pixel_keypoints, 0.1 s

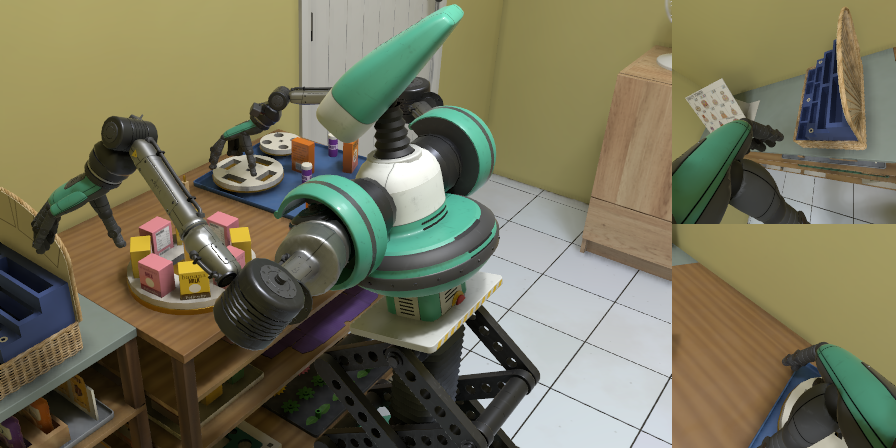R -267 -145 1962, -12 96 24, -94 -19 28, 96, tips 15 -12 123, 24 103 125, 7 105 125, -10 40 66, -22 39 59. L -410 27 1230, -1 86 51, 100 2 -1, 96, tips 15 12 123, 21 -106 124, 4 -106 125, -13 -107 122, -28 -104 102. Base. Camera 1753, 2 -86 -52

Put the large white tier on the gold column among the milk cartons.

R410340525424413524387400528t500500500i500502499m500500500r500500500l500500500 L236425500 B500500500
